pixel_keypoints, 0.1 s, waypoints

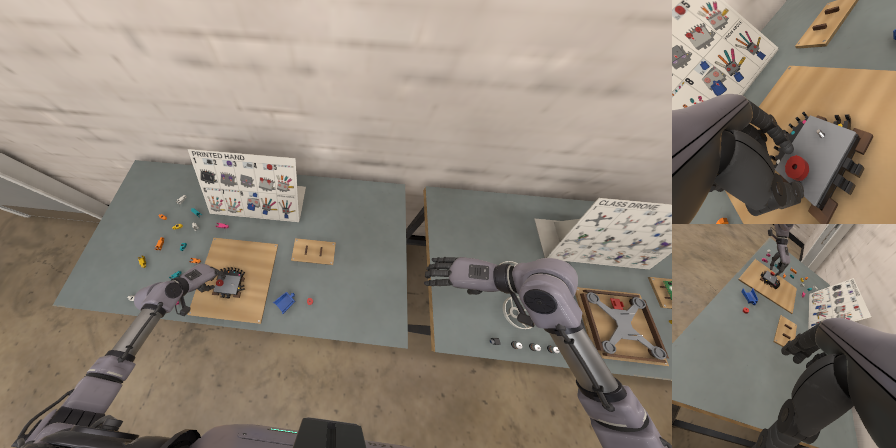R 318 172 628, -1 39 92, -96 -26 11, 96, tips 15 -12 123, 26 105 124, 5 106 125, -16 106 122, -40 102 103. L -462 223 866, 0 41 91, -57 75 -34, 19, tips 14 -23 124, 23 -70 126, 5 -43 73, -11 -40 65, -27 -37 58. Base. Camera 944, 0 -39 -92

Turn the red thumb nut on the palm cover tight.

R635579501632599500591581501t500500500i500500500m500500500r500500500l500500500 L363576498378595496383575503t500501500i499500500m500500499r500500501l500500501 B500500500
